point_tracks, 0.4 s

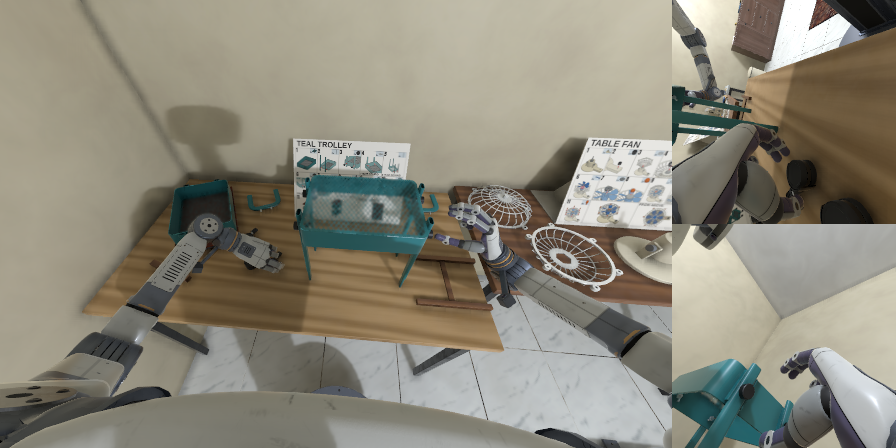R 264 3 533, -91 -32 27, 0 -65 -76, 79, tips 15 0 124, 24 93 125, 6 94 126, -10 40 66, -22 39 60. L -214 123 735, 26 27 93, -84 -40 36, 52, tips 15 -13 124, 24 -81 125, 6 -80 125, -10 -40 66, -22 -39 60. Base. Head 5 49. Camera 678, 0 -65 -76
0: (502.2, 241.4, 0.500)
1: (438.8, 236.7, 0.570)
2: (454.6, 209.8, 0.495)
3: (0.015, 0.000, 0.124)
4: (0.024, 0.093, 0.125)
5: (0.006, 0.094, 0.126)
6: (-0.010, 0.040, 0.066)
7: (-0.022, 0.039, 0.060)
10: (246.9, 255.2, 0.624)
11: (261.8, 255.4, 0.747)
12: (277.9, 265.5, 0.722)
13: (0.015, -0.013, 0.124)
14: (0.024, -0.081, 0.125)
15: (0.006, -0.080, 0.125)
16: (-0.010, -0.040, 0.066)
17: (-0.022, -0.039, 0.060)
base: (0.000, 0.000, 0.000)
head: (0.082, 0.859)

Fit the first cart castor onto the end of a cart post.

0: (502.2, 241.5, 0.500)
1: (438.8, 236.7, 0.570)
2: (454.6, 209.8, 0.495)
3: (0.015, -0.001, 0.124)
4: (0.024, 0.094, 0.125)
7: (-0.021, 0.039, 0.060)
10: (249.0, 258.6, 0.637)
11: (263.1, 258.2, 0.761)
12: (279.0, 268.3, 0.736)
17: (-0.021, -0.039, 0.060)
head: (0.083, 0.859)
